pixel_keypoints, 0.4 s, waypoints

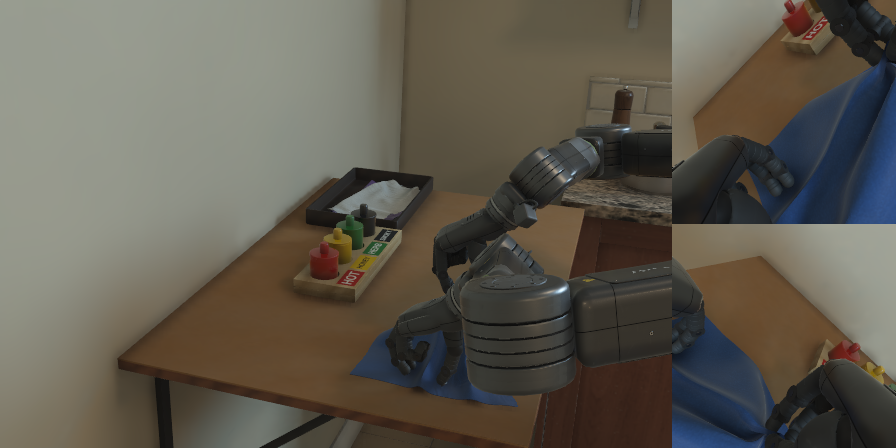R 185 104 1294, -6 93 37, -98 -13 17, 0, tips 17 37 123, 23 51 125, 3 45 123, -10 43 56, -22 42 51. L 127 207 1173, -4 92 38, 82 25 -52, 39, tips 15 -21 124, 23 -75 125, 6 -75 125, -10 -40 65, -21 -39 58. Base. Camera 1531, 1 -93 -36

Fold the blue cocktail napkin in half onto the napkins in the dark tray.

R625492500t500516493i497491496m502495497r500500500l500500500 L593606499600727502571710497t499498501i500505500m500504501r501500501l500500501 B500500500
